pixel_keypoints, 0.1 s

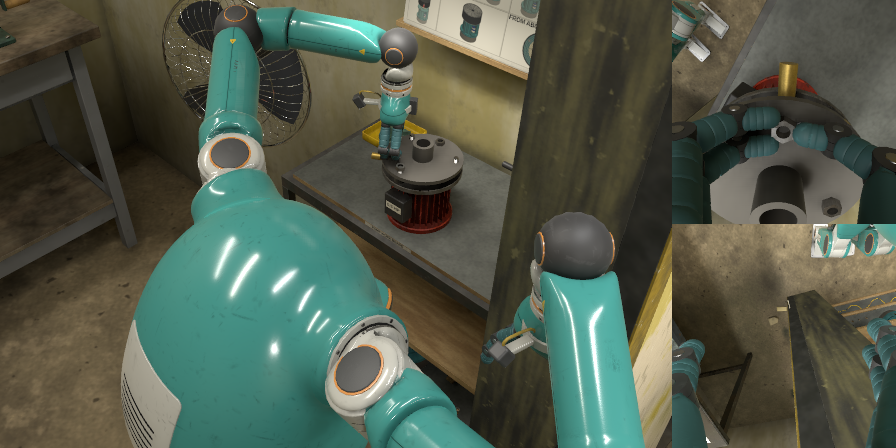R 239 199 856, 3 75 66, -53 -55 64, 126, tips 0 -75 146, 12 74 147, -12 74 147. L 117 -144 1462, 2 75 66, 26 -64 72, 9, tips 0 15 129, 12 -11 131, -12 -11 130. Base. Camera 1024, -3 -75 -66

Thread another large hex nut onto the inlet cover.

R715649500 L558312497557385495556393499t500497499i500503499m500503499 B500500500
